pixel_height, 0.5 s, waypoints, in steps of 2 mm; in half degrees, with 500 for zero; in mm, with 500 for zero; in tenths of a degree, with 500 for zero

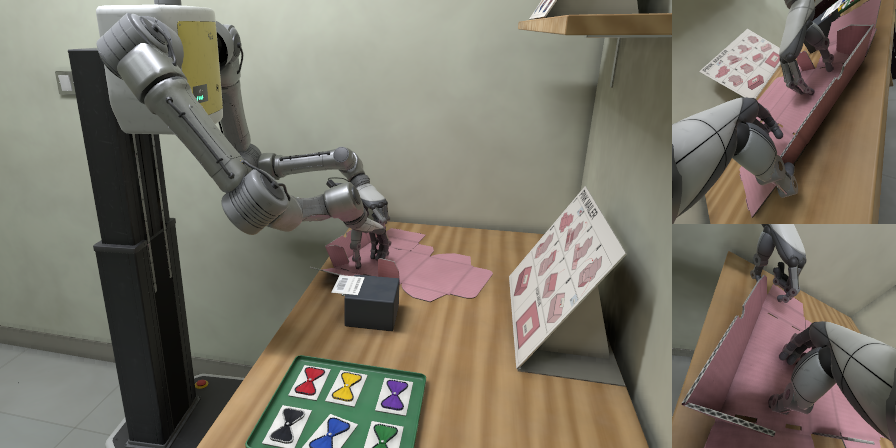R 80 612 1365, 1 100 0, 70 -1 71, 59, tips 12 13 134, 25 87 136, 7 89 135, -11 89 131. L 116 599 1549, 16 98 -11, -53 18 83, 27, tips 15 -21 122, 17 -80 123, 7 -47 80, -11 -44 72. Base. Camera 1430, 0 35 94, 100 1 0

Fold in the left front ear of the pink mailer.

R365265399500500500502t501503500i501507500m499504501r500500500 L382233416507533498499t500499500i500500500m500500500r500501500 B500500500
